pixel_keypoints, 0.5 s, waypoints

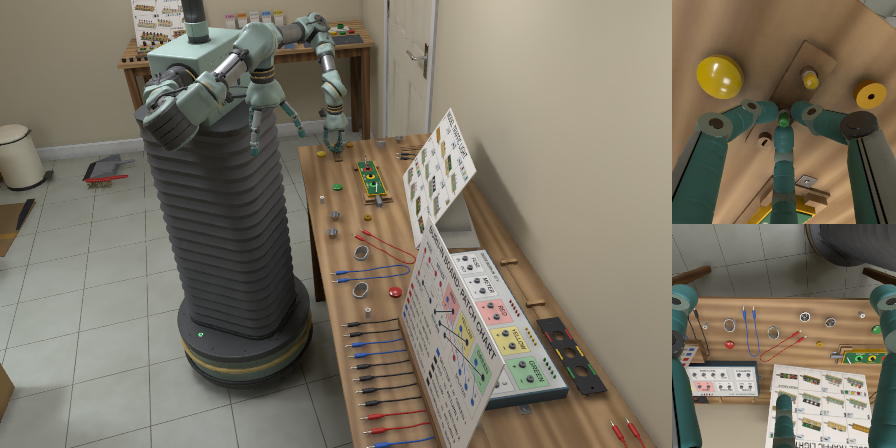R -168 -224 1375, 4 81 59, 36 -56 75, 142, tips 0 -82 147, 71 41 147, -71 41 147. L 4 -296 2101, 4 81 58, 40 -55 74, 14, tips 0 16 147, 13 -7 147, -13 -7 147. Base. Camera 1016, -4 -81 -58

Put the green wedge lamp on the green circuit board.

R428301500 L499343500501383498499387502t500493499i491505497m508505497 B500500500
